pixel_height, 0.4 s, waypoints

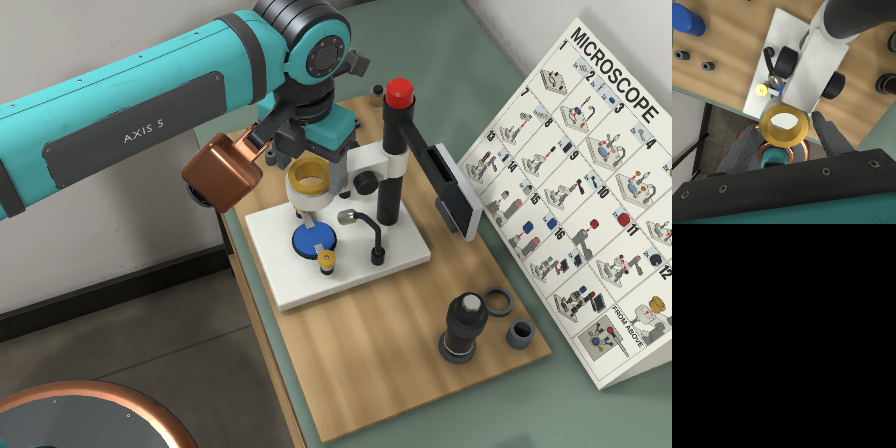R -39 669 552, 1 100 1, 85 0 -53, 71. Camera 864, -1 82 57, 100 1 0

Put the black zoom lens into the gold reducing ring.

R316165208500506500500
